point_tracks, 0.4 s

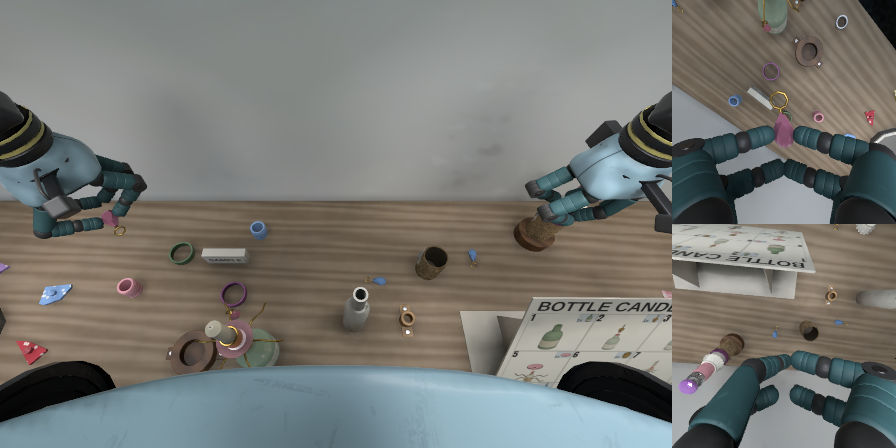R 319 -13 410, 0 49 87, -100 8 -4, 0, tips 1 1 132, 19 13 106, -19 13 106, -19 -13 105. L -320 -13 410, 0 49 87, -77 55 -31, 14, tips 18 15 108, 19 -15 108, -19 -6 108, -19 6 108. Base. Head 0 60. Camera 680, 0 -50 -87
0: (635.3, 155.5, 0.305)
1: (565.4, 213.6, 0.410)
2: (552.0, 214.7, 0.409)
3: (0.001, 0.001, 0.132)
4: (0.019, 0.013, 0.106)
5: (-0.019, 0.013, 0.106)
6: (-0.019, -0.013, 0.105)
10: (34.6, 155.0, 0.306)
11: (98.6, 220.3, 0.405)
12: (123.0, 207.3, 0.415)
13: (0.018, 0.015, 0.108)
14: (0.019, -0.015, 0.108)
15: (-0.019, -0.006, 0.108)
16: (-0.019, 0.006, 0.108)
base: (0.000, 0.000, 0.000)
head: (0.001, 1.050)

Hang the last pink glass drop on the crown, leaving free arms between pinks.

0: (631.9, 154.2, 0.306)
1: (563.1, 212.6, 0.410)
2: (549.6, 213.7, 0.410)
3: (0.001, 0.000, 0.133)
10: (33.4, 154.8, 0.308)
11: (102.7, 217.3, 0.409)
12: (117.0, 209.7, 0.415)
13: (0.019, 0.012, 0.107)
14: (0.019, -0.012, 0.106)
15: (-0.019, -0.004, 0.107)
16: (-0.019, 0.004, 0.107)
base: (-0.014, -0.023, 0.000)
head: (0.001, 1.049)
